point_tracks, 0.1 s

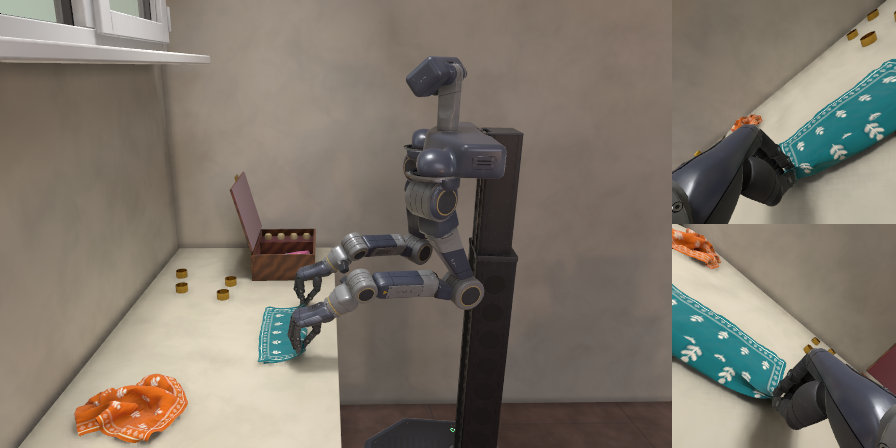R -105 239 1622, -26 93 28, -97 -24 -10, 0, tips 16 35 123, 21 47 125, 4 42 123, -12 47 122, -27 49 110. L -97 317 1364, -26 93 28, 97 24 10, 0, tips 16 -35 123, 21 -47 125, 3 -45 124, -13 -47 122, -28 -49 109. Base. Camera 1542, 0 -96 -29
0: (311.0, 264.3, 1.589)
1: (304.8, 299.5, 1.623)
2: (298.6, 298.0, 1.621)
3: (0.016, 0.035, 0.123)
4: (0.021, 0.047, 0.125)
5: (0.004, 0.042, 0.123)
6: (-0.012, 0.047, 0.122)
7: (-0.027, 0.049, 0.110)
10: (309.3, 302.7, 1.331)
11: (301.9, 343.5, 1.365)
12: (294.5, 341.9, 1.363)
13: (0.016, -0.035, 0.123)
14: (0.021, -0.047, 0.125)
15: (0.003, -0.045, 0.124)
16: (-0.013, -0.047, 0.122)
17: (-0.028, -0.049, 0.109)
base: (0.000, 0.000, 0.000)

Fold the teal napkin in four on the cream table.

0: (311.4, 264.5, 1.589)
1: (305.2, 299.6, 1.623)
2: (299.0, 298.2, 1.621)
3: (0.020, 0.068, 0.106)
4: (0.018, 0.026, 0.113)
5: (0.006, 0.036, 0.119)
10: (309.2, 302.7, 1.331)
11: (301.8, 343.5, 1.366)
12: (294.4, 341.9, 1.363)
13: (0.020, -0.068, 0.106)
14: (0.018, -0.026, 0.113)
15: (0.006, -0.035, 0.119)
16: (-0.013, -0.048, 0.122)
